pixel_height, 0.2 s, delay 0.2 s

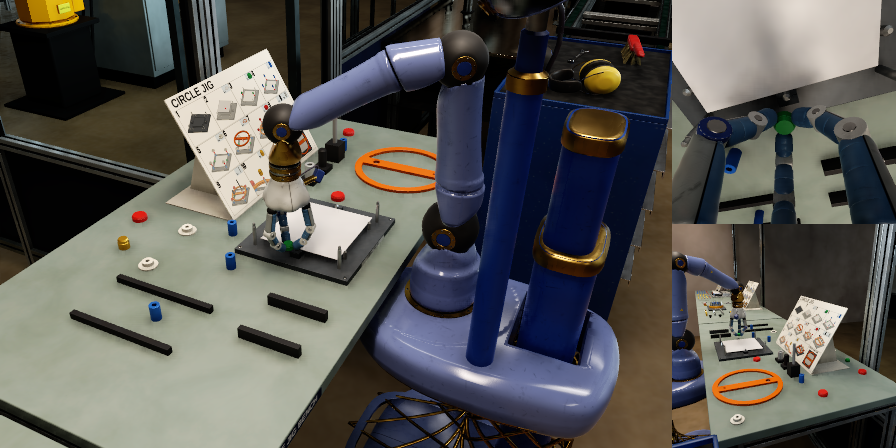R -93 693 1042, 0 100 -1, 31 -1 -95, 17, tips 0 -16 146, 15 8 146, -14 8 146. Base. Camera 747, 0 53 85, 100 0 0

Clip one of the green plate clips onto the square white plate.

R296237054500500499485t500505498i494497497m507496497 B500500500
